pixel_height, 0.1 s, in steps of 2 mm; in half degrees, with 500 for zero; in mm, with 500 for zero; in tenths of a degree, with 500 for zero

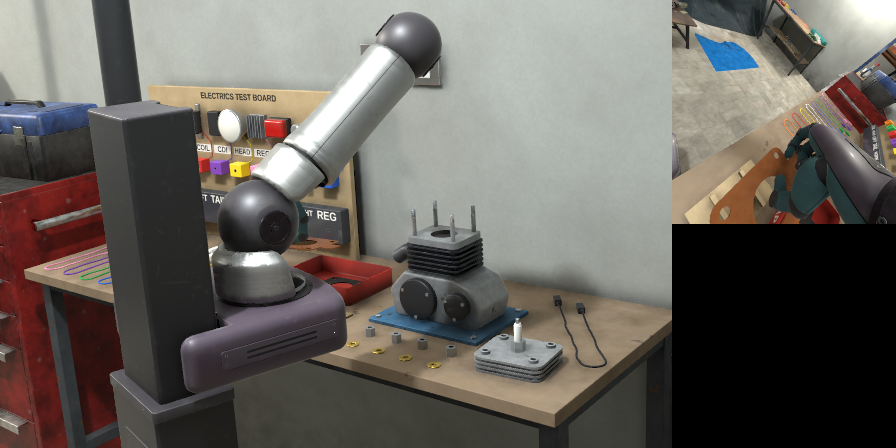R -139 505 1742, 0 100 0, -94 0 33, 15, tips 17 25 107, 17 66 108, 6 45 64, -11 43 57, -22 41 51. Base. Camera 1451, -2 26 97, 100 7 0

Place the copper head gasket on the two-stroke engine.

R287210506500500500485t500503497i501494498m500500500r500500500l500500500 B500500500
